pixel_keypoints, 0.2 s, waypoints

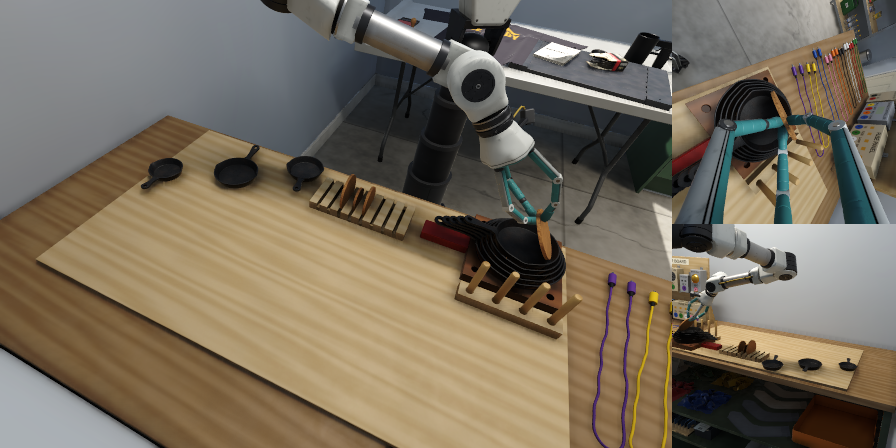R 380 -12 648, 56 73 38, 7 42 -90, 1, tips 0 -7 197, 8 5 199, -5 0 197. Base. Camera 596, 6 -68 -73

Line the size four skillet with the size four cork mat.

R674418507693488511702498501t500512495i479486490m516493492
